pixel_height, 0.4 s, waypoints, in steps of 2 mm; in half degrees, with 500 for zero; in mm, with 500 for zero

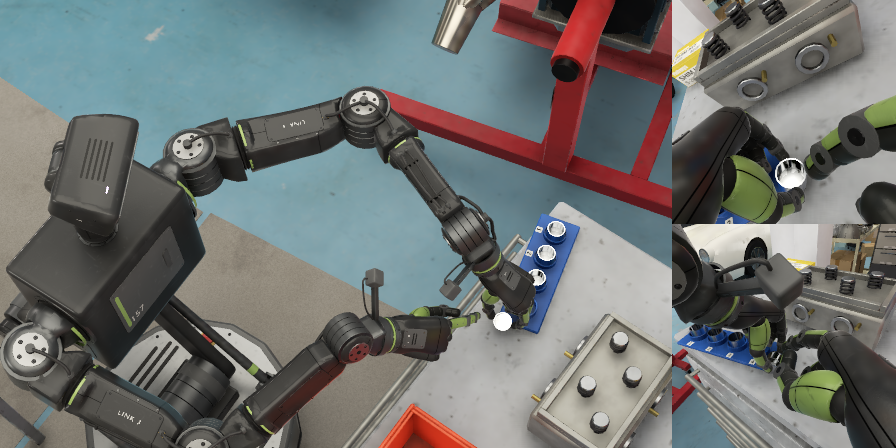R 88 1701 764, 27 75 60, 94 -8 -33, 0, tips 33 78 95, 29 109 121, 6 40 64, -10 38 59, -22 38 54. L 205 1761 780, -7 100 -7, -89 -3 45, 17, tips 15 -25 124, 15 -69 125, 7 -44 74, -10 -41 65, -21 -39 59. Camera 2719, -5 87 49, 100 5 0

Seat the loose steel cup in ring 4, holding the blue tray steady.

R439314509t500500500i500500500m500500500r500500500l500500501 L505313488484500507484t501489497i502511497m500500495r500500496l502500495
